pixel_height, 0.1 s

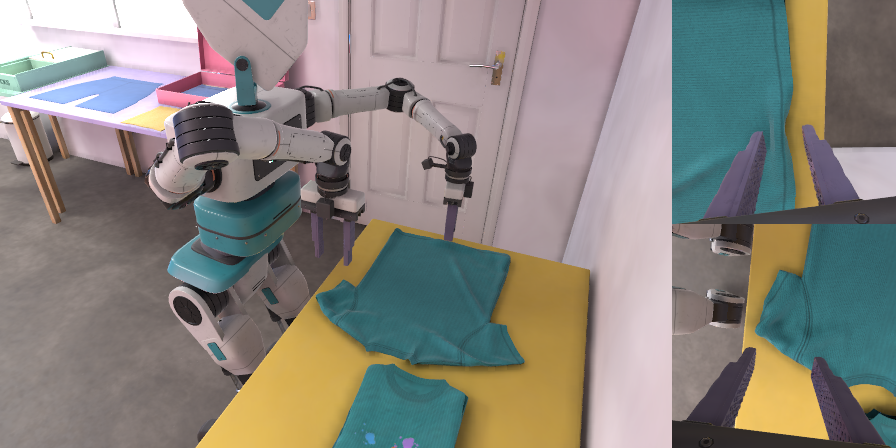R -14 645 876, 0 100 0, 90 0 -44, 60. L 314 764 1142, 0 100 -2, 32 2 95, 40. Base. Camera 811, -1 54 84, 100 1 0

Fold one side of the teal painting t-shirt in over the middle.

R330258149500500500500 L448226060502490500500 B500500500
